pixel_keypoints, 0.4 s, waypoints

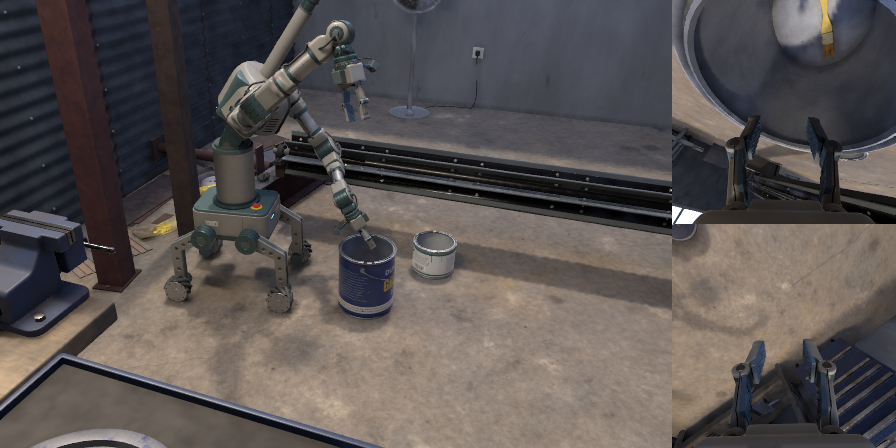R 58 -294 1595, 22 95 22, 65 3 -76, 46. L 138 80 2358, 51 82 28, -18 -22 96, 55. Base. Camera 1485, 1 -88 -48

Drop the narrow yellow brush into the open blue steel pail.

R511271500 L515468492528501494532509489 B500500500
